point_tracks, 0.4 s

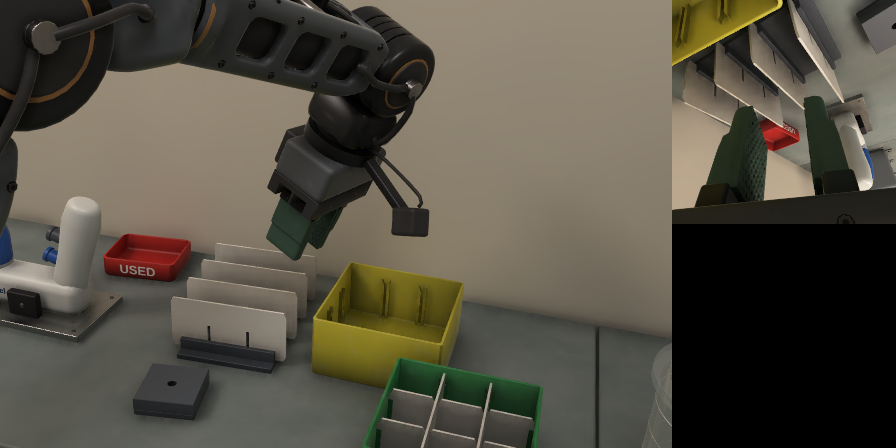R -36 9 752, -38 77 51, -54 27 -80, 28. Base. Camera 467, 4 -91 -42
0: (346.2, 128.4, 0.690)
1: (311.7, 225.7, 0.771)
2: (282.9, 239.4, 0.733)
base: (0.000, 0.000, 0.000)

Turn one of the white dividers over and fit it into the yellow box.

0: (360.1, 162.5, 0.731)
1: (310.7, 248.8, 0.806)
2: (298.2, 269.5, 0.764)
